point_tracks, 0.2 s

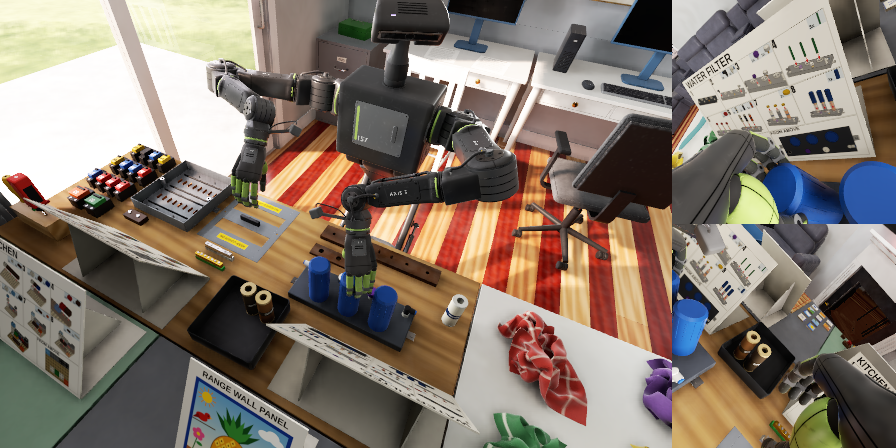R -215 -79 924, -6 69 72, -21 70 -69, 52, tips 15 13 124, 21 80 126, 4 81 125, -12 81 122, -28 83 109. L 37 148 870, -5 69 73, -9 -73 68, 51, tips 16 -15 124, 21 -80 125, 4 -81 125, -13 -75 122, -27 -88 110. Base. Camera 891, 5 -69 -72
0: (252.1, 158.5, 0.838)
1: (262.0, 186.4, 0.949)
2: (252.4, 203.1, 0.900)
3: (0.015, 0.013, 0.124)
4: (0.021, 0.080, 0.126)
5: (0.004, 0.081, 0.125)
6: (-0.012, 0.081, 0.122)
7: (-0.028, 0.083, 0.109)
10: (353.4, 251.1, 0.783)
11: (347.7, 268.8, 0.894)
12: (351.0, 291.9, 0.846)
13: (0.016, -0.015, 0.124)
14: (0.021, -0.080, 0.125)
15: (0.004, -0.081, 0.125)
16: (-0.013, -0.075, 0.122)
17: (-0.027, -0.088, 0.110)
base: (0.000, 0.000, 0.000)

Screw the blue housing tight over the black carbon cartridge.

0: (252.1, 158.6, 0.838)
1: (261.9, 186.5, 0.949)
2: (252.3, 203.2, 0.900)
10: (354.4, 251.5, 0.783)
11: (353.7, 272.2, 0.888)
12: (346.1, 288.9, 0.852)
13: (0.018, -0.052, 0.113)
14: (0.020, -0.059, 0.121)
15: (0.005, -0.067, 0.122)
17: (-0.028, -0.089, 0.110)
